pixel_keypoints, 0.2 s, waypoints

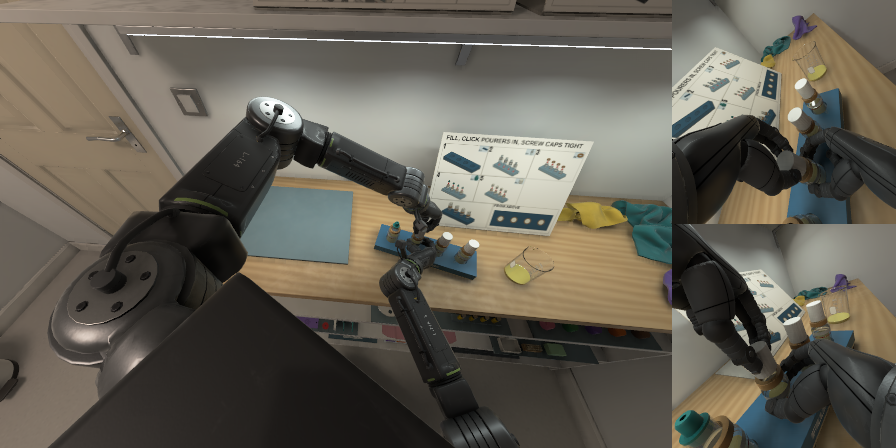R 247 53 682, 2 -42 91, 100 2 -1, 29, tips 13 17 104, 20 59 105, 5 58 105, -8 36 47, -18 35 42. L 246 15 641, -2 62 79, -95 24 -21, 19, tips 14 -23 104, 20 -54 105, 5 -54 105, -9 -36 47, -18 -35 42. Base. Head 36 52. Camera 1479, 0 -61 -79

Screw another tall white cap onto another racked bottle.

R594559500575524500586525501t503529490i498485496m499485494r500500500l500500500 L599461503580505511589506496t500477492i498512496m500512495r500500500l500500500 B500500500
